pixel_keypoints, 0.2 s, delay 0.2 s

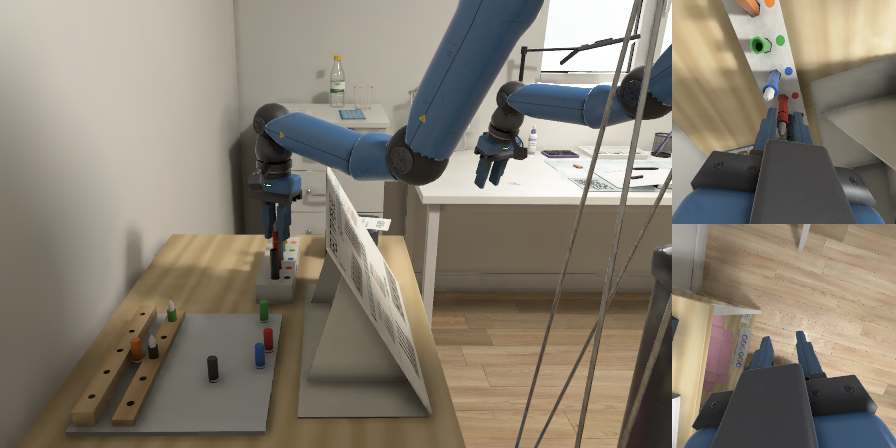R 375 -108 1405, -10 78 62, 90 -19 39, 34. L -120 18 1152, 0 94 35, 89 16 -43, 23. Base. Camera 1345, 1 -94 -35

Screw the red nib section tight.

R663371500 L438427499450509515431514485 B500500500
